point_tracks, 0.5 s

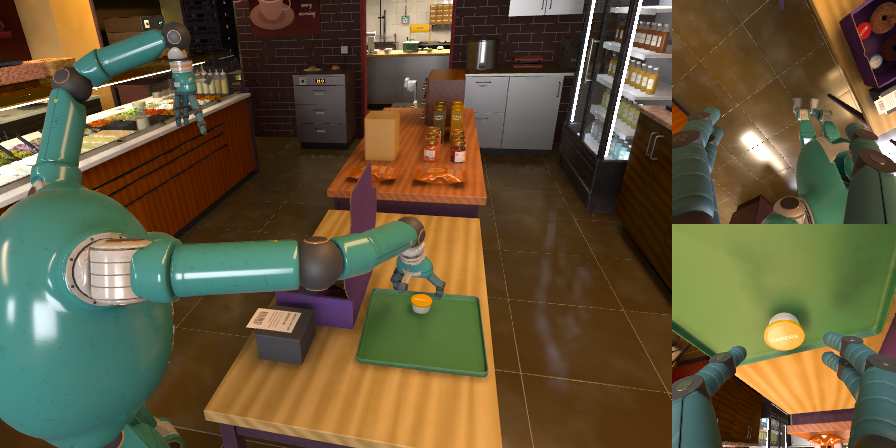R 219 174 1181, 24 66 71, -87 -18 46, 80, tips 0 -49 145, 12 49 147, -12 49 147. L -412 -284 1292, 4 90 43, 63 31 -71, 126, tips 0 75 145, 12 -74 147, -12 -74 147. Base. Camera 751, -4 -90 -43
0: (413.3, 261.9, 1.096)
1: (437.2, 294.2, 1.158)
2: (400.5, 284.9, 1.204)
3: (0.000, -0.049, 0.145)
4: (0.012, 0.049, 0.147)
5: (-0.012, 0.049, 0.147)
10: (183.3, 80.4, 1.240)
11: (201.9, 128.0, 1.240)
12: (181.3, 120.1, 1.344)
13: (0.000, 0.075, 0.145)
14: (0.012, -0.074, 0.147)
15: (-0.012, -0.074, 0.147)
base: (0.000, 0.000, 0.000)

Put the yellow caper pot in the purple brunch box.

0: (415.4, 274.7, 1.131)
1: (438.1, 305.3, 1.194)
2: (403.3, 296.1, 1.238)
3: (0.000, -0.049, 0.146)
4: (0.012, 0.047, 0.147)
5: (-0.012, 0.046, 0.146)
10: (183.4, 80.4, 1.240)
11: (202.0, 128.0, 1.240)
12: (181.4, 120.1, 1.344)
